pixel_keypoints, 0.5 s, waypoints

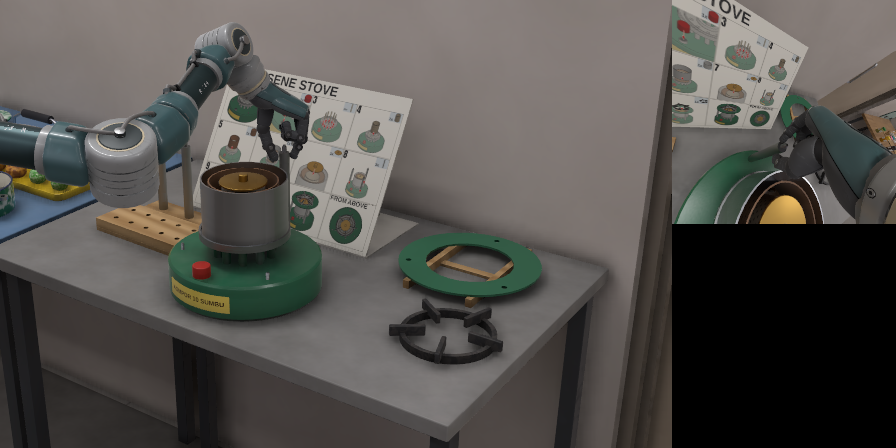R -89 -122 1821, -1 91 41, 92 -15 37, 11, tips 15 29 124, 16 66 125, 6 45 69, -10 42 62, -21 40 56. Base. Camera 840, 1 -91 -40

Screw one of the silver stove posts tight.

R446292500442393501452392499t492514499i509486498m500500500r500500500l500500499 B500500500
